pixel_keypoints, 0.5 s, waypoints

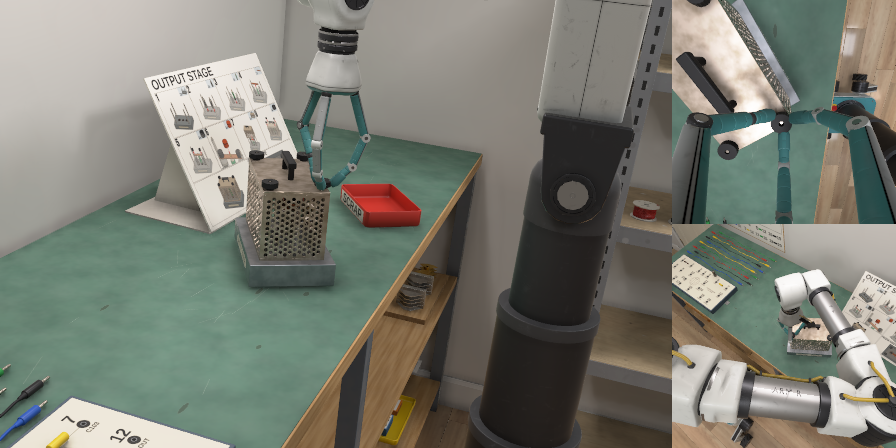R -17 -69 1249, -9 93 36, 67 32 -66, 19, tips 0 -18 198, 10 7 197, -14 8 198. Base. Camera 560, 9 -93 -36

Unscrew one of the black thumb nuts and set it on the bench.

R494323499480435486494434514t500514496i488489494m518488492
